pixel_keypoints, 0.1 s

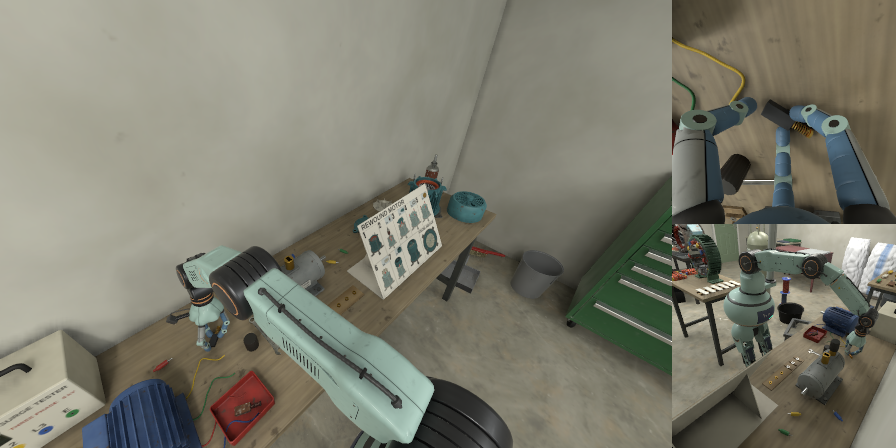R -393 358 847, 0 89 45, 2 -45 89, 36, tips 0 -43 147, 16 7 149, -15 7 148. Base. Camera 826, 0 -78 -62

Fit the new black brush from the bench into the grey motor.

R369623500375672508380657492t500500500i487501495m512500496 B500500500
